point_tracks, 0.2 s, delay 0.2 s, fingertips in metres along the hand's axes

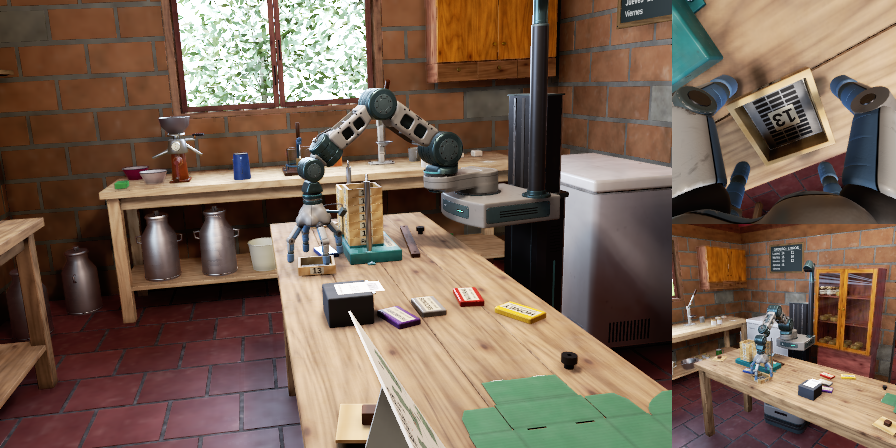R -63 91 1889, 5 97 23, -91 14 -39, 145, tips 0 -82 158, 82 0 158, 0 82 158, -82 0 158. Base. Camera 567, -5 -97 -22
0: (312.5, 214.4, 1.861)
1: (338.8, 248.1, 1.921)
2: (289.7, 256.5, 1.856)
3 thumb: (0.000, -0.082, 0.158)
4 index: (0.082, 0.000, 0.158)
5 middle: (0.000, 0.082, 0.158)
6 ring: (-0.082, 0.000, 0.158)
base: (0.000, 0.000, 0.000)

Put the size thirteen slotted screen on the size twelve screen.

0: (312.9, 221.6, 1.866)
1: (336.2, 255.5, 1.922)
2: (293.5, 263.0, 1.865)
3 thumb: (0.000, -0.071, 0.158)
4 index: (0.071, 0.000, 0.158)
5 middle: (0.000, 0.070, 0.158)
6 ring: (-0.072, 0.000, 0.158)
